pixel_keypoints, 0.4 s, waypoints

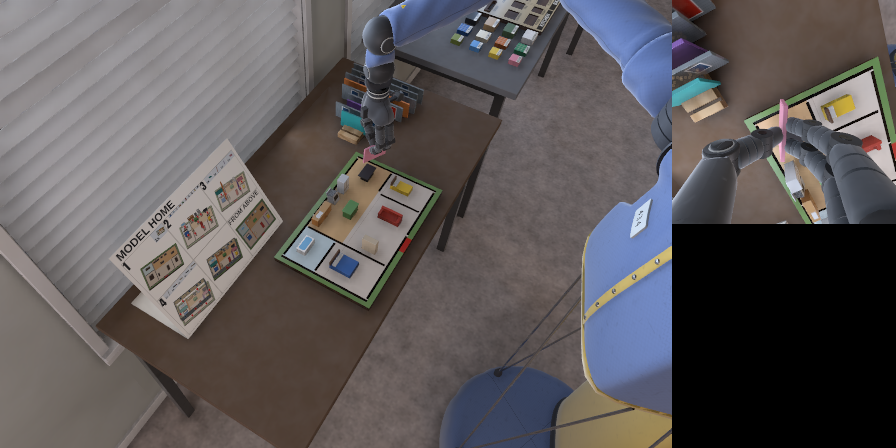R 115 -233 1578, 2 61 79, 50 68 -53, 0, tips 0 -12 176, 15 10 177, -15 10 178. Base. Camera 1285, 1 -57 -82

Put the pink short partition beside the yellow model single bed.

R550362484544405485553410486t500526486i500482491m500480491 B500500500
